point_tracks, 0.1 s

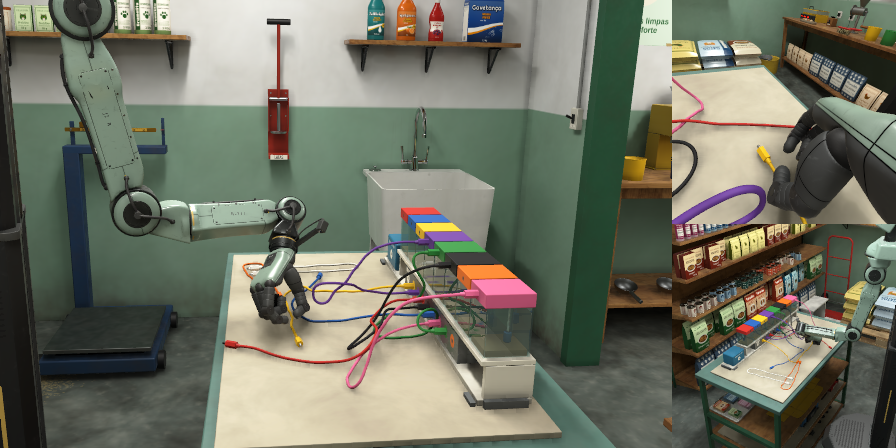R -94 210 1423, 35 94 -7, -63 17 -75, 11, tips 22 35 129, 24 77 130, 8 52 90, -13 48 80. Base. Camera 595, 2 -97 -24
0: (271.7, 268.4, 1.432)
1: (295.7, 319.3, 1.435)
2: (285.8, 323.4, 1.412)
3: (0.022, 0.035, 0.129)
4: (0.024, 0.077, 0.130)
5: (0.008, 0.052, 0.090)
6: (-0.013, 0.048, 0.080)
base: (0.000, 0.000, 0.000)

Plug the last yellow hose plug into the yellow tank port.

0: (274.5, 273.0, 1.429)
1: (296.4, 325.1, 1.426)
2: (287.3, 328.4, 1.407)
3: (0.022, 0.038, 0.129)
4: (0.024, 0.074, 0.130)
5: (0.007, 0.052, 0.089)
6: (-0.014, 0.048, 0.080)
